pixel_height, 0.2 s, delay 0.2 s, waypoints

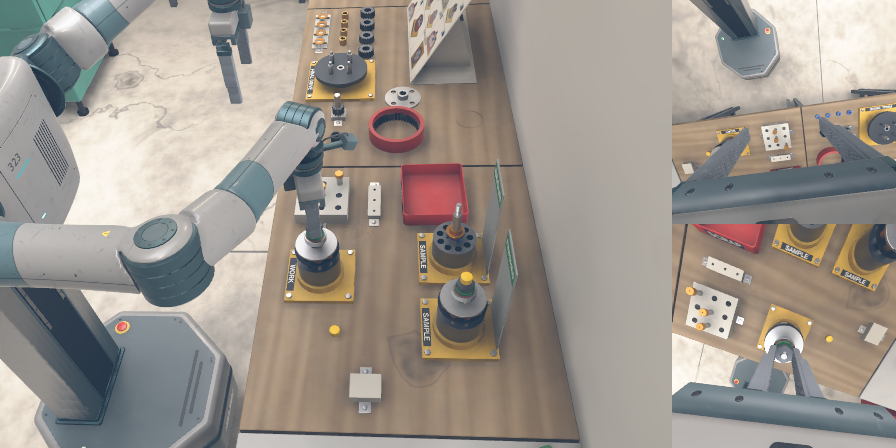R -104 916 791, 0 100 0, 17 0 -99, 29. L -251 757 1077, 0 100 0, 5 0 100, 128. Base. Camera 1094, -5 76 65, 100 6 0

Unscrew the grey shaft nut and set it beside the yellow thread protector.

R313223181500496500471 L240076338500500500500 B500500500
